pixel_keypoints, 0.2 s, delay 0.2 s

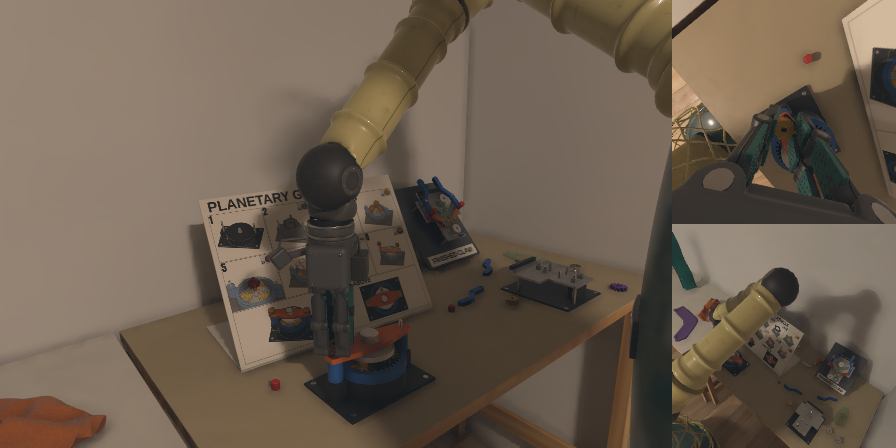R -2 162 673, 3 96 27, 19 -27 95, 23. Base. Camera 431, -3 -97 -26

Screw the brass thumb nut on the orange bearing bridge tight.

R495549500491671523503665478
